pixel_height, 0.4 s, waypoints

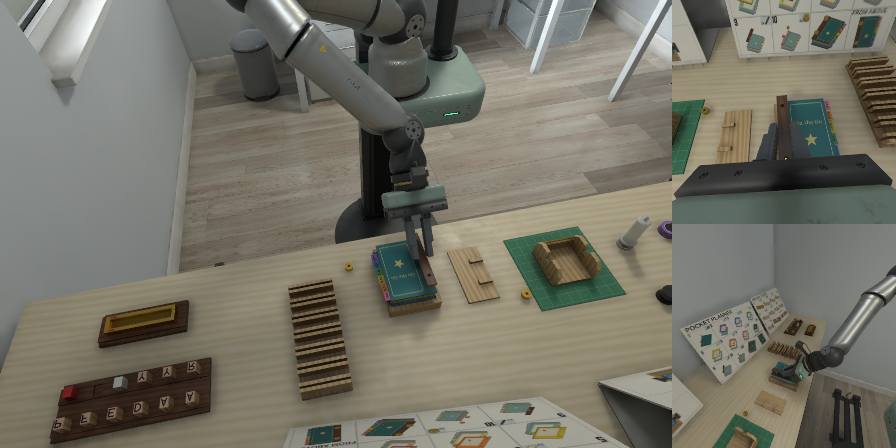R 116 628 420, 12 70 -71, -99 0 -17, 17. Base. Camera 717, -6 78 62, 100 8 0

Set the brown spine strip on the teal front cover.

R421252082499500499483 B500500500
